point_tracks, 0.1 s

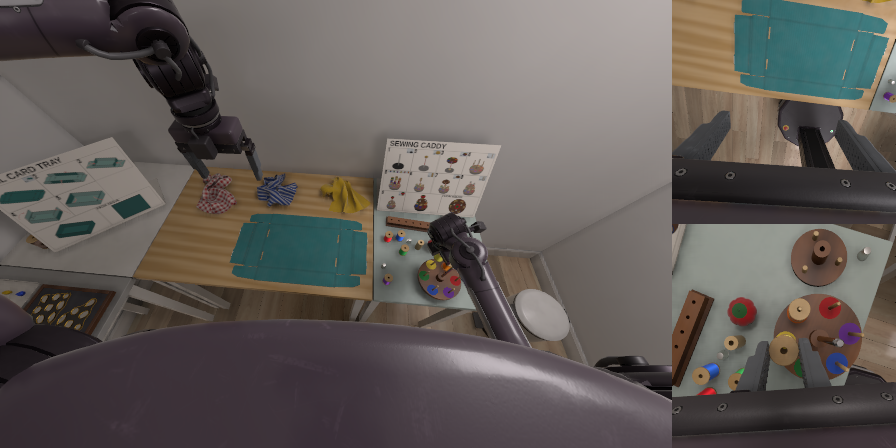R 348 94 728, 36 39 85, 30 82 -49, 30. L -229 -112 489, 0 52 85, 100 4 -3, 110. Base. Camera 822, 0 -52 -85
0: (444.0, 240.0, 0.626)
1: (437.9, 245.2, 0.740)
2: (446.1, 258.7, 0.716)
10: (202.1, 121.8, 0.386)
11: (259.5, 172.8, 0.487)
12: (200.6, 170.8, 0.490)
base: (0.000, 0.000, 0.000)

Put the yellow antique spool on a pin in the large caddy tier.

0: (442.5, 242.6, 0.637)
1: (438.9, 251.0, 0.744)
2: (442.3, 256.8, 0.733)
10: (202.2, 121.7, 0.386)
11: (259.5, 172.8, 0.487)
12: (200.7, 170.7, 0.490)
